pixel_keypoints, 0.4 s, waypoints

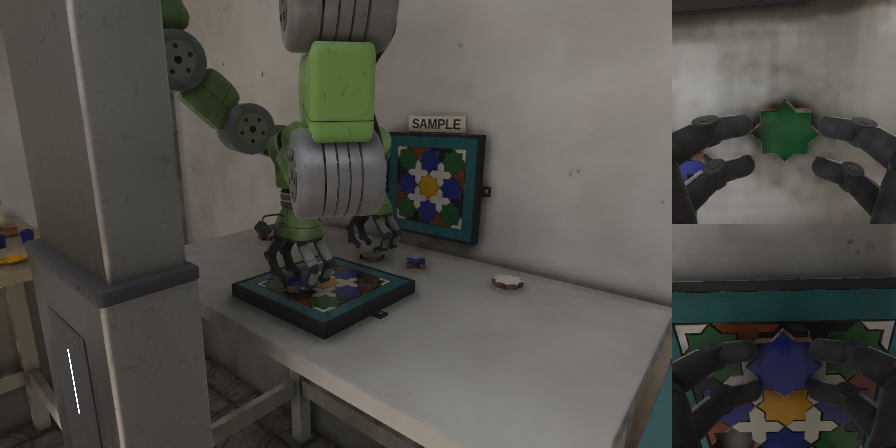R -68 113 837, 1 97 25, -73 -17 66, 37, tips 18 -27 131, 18 26 130, -18 26 130, -18 -26 130. L 89 63 1092, 1 97 25, -66 -18 73, 47, tips 18 32 131, 18 -31 130, -18 -31 131, -18 31 130. Base. Camera 362, -1 -97 -25

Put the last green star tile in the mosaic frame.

R461502503472597509455589496t500510495i500484493m500484493r500515493 L536471503526536503545546504t500500500i500500500m500500500r500500500 B500500500
